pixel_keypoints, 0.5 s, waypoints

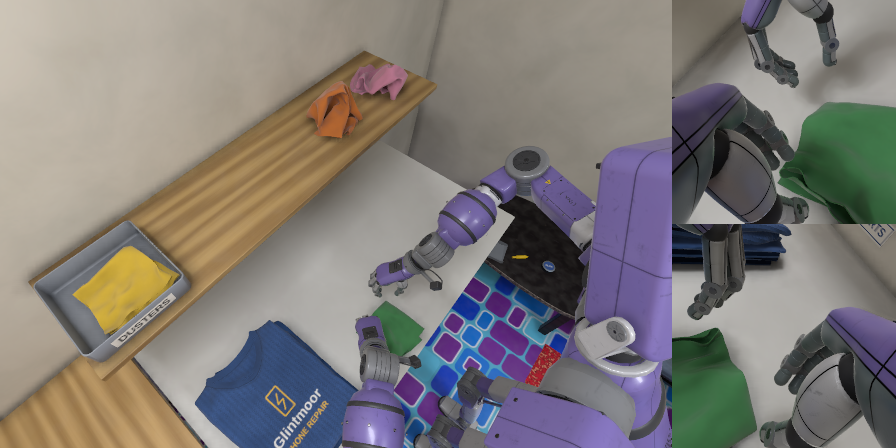R 151 198 1025, 5 63 78, -100 0 7, 35, tips 15 22 124, 21 72 125, 4 72 125, -12 72 122. L 103 308 954, 9 52 85, 18 83 -52, 35, tips 15 -22 125, 22 -72 126, 4 -72 125, -13 -72 121. Base. Camera 1826, 0 -56 -83

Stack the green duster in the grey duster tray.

R557579522558616514543607522t500500500i500500500m500500500r500500500 L527629557534661552524640546t500500500i500500500m500500500r500500500
